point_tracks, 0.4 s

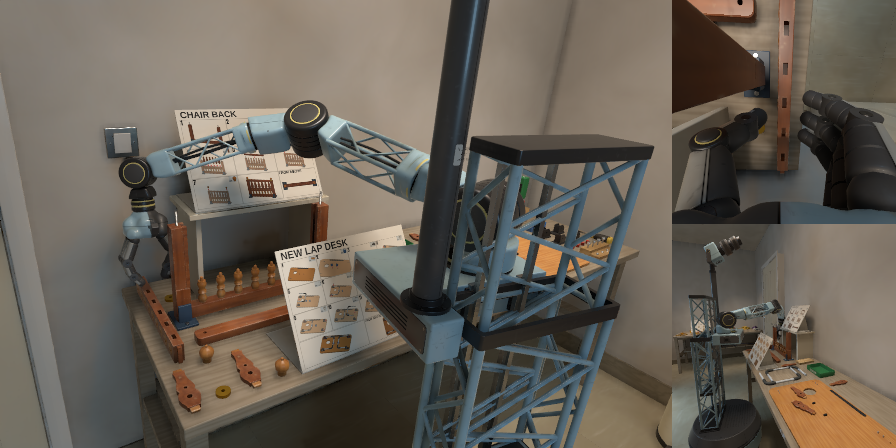R -507 136 1239, 4 98 18, -83 13 -53, 45, tips 0 -35 176, 30 33 178, 0 33 178, -30 33 178. Base. Camera 1469, 6 -93 -35
0: (145.3, 229.6, 1.217)
1: (162.7, 270.1, 1.256)
2: (137.9, 274.7, 1.222)
3: (0.000, -0.035, 0.176)
4: (0.030, 0.033, 0.178)
5: (0.000, 0.033, 0.178)
6: (-0.030, 0.033, 0.178)
base: (0.000, 0.000, 0.000)

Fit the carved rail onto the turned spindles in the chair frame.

0: (147.0, 238.8, 1.225)
1: (163.7, 279.0, 1.263)
2: (139.0, 283.6, 1.228)
3: (0.000, -0.036, 0.176)
5: (0.000, 0.032, 0.179)
6: (-0.030, 0.032, 0.178)
